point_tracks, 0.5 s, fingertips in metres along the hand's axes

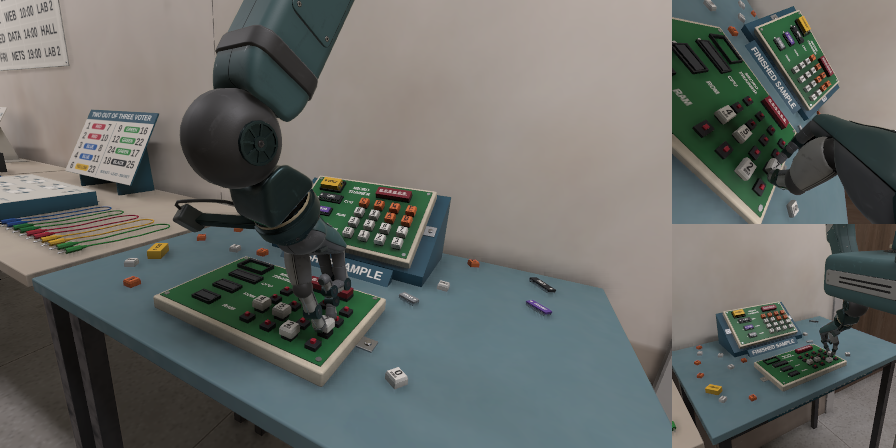R -13 110 402, 13 97 19, 48 -23 85, 5, tips 15 32 124, 15 60 126, 6 43 72. Base. Camera 272, 5 -96 -29
0: (310.3, 216.8, 0.379)
1: (318.9, 317.7, 0.391)
2: (329.2, 308.4, 0.412)
3 thumb: (0.015, 0.032, 0.124)
4 index: (0.015, 0.060, 0.126)
5 middle: (0.006, 0.043, 0.072)
base: (0.000, 0.000, 0.000)

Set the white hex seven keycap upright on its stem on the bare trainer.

0: (310.2, 219.8, 0.380)
1: (319.6, 319.8, 0.394)
2: (328.6, 311.5, 0.412)
3 thumb: (0.016, 0.035, 0.124)
4 index: (0.015, 0.059, 0.125)
